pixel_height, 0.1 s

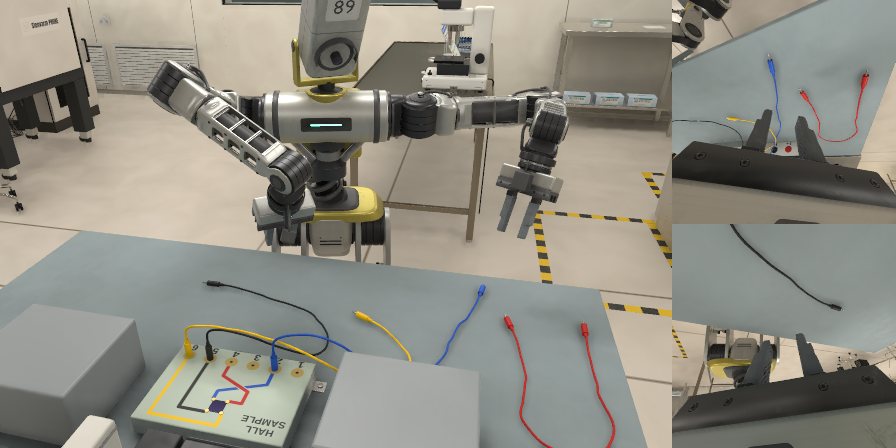R -126 539 979, -19 87 47, -93 0 -37, 34. L 344 520 960, -30 91 -29, 70 0 -71, 34. Base. Camera 684, -1 46 89, 100 2 0

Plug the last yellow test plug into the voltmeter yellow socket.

R278236145 L512228164 B500500566
